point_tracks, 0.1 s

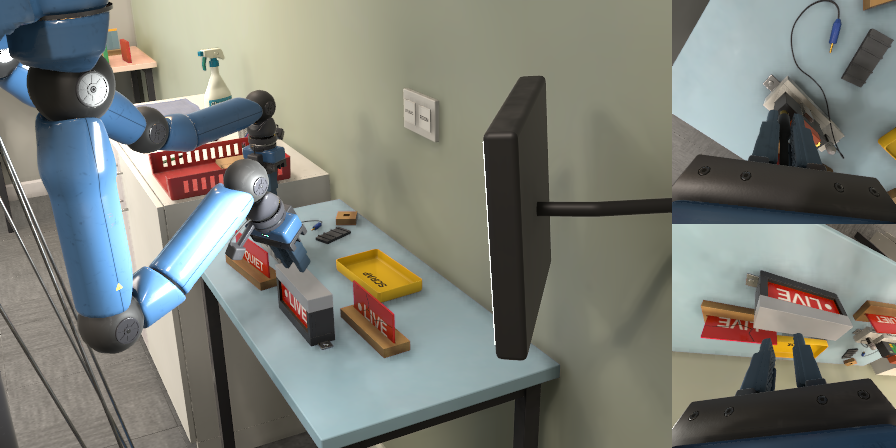R -76 69 1543, 34 63 70, -81 -18 56, 25. L -168 -71 2027, 5 92 38, 85 16 -51, 17. Base. Camera 824, -5 -92 -38
0: (269.2, 219.1, 1.459)
1: (304.1, 262.4, 1.530)
2: (285.2, 257.3, 1.556)
10: (262.5, 147.1, 1.981)
11: (272.8, 195.0, 2.017)
12: (260.6, 192.8, 2.036)
base: (0.000, 0.000, 0.000)

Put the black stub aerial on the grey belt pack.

0: (269.3, 219.1, 1.459)
1: (304.1, 262.3, 1.531)
2: (285.3, 257.3, 1.556)
10: (262.3, 147.2, 1.981)
11: (273.7, 195.3, 2.016)
12: (259.5, 192.8, 2.038)
